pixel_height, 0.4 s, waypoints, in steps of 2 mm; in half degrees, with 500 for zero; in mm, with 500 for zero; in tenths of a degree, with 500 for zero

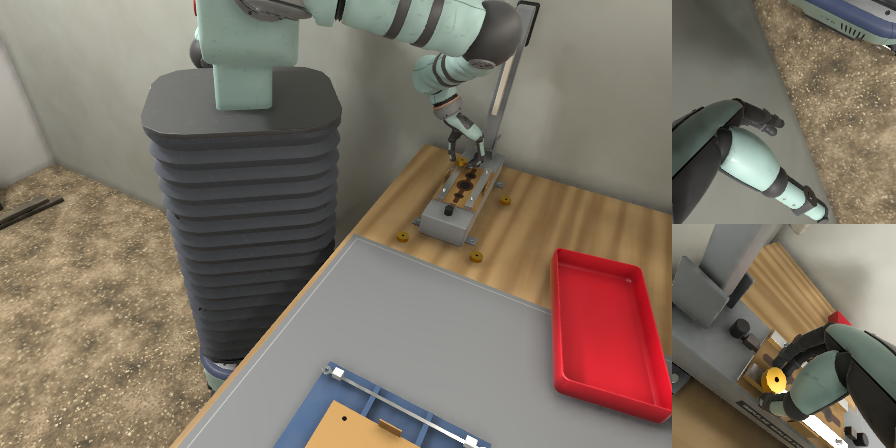R 306 527 874, -1 100 0, 84 0 -54, 28, tips 13 19 104, 20 59 105, 5 60 105. L -320 866 1253, -72 67 18, -69 -71 -13, 81, tips 13 10 103, 18 -89 104, 3 -89 105. Base. Camera 1366, 2 64 77, 100 -3 0

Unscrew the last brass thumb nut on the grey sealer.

R461159420500495500491t500504500i500496500m500496500 L232181250 B500500500
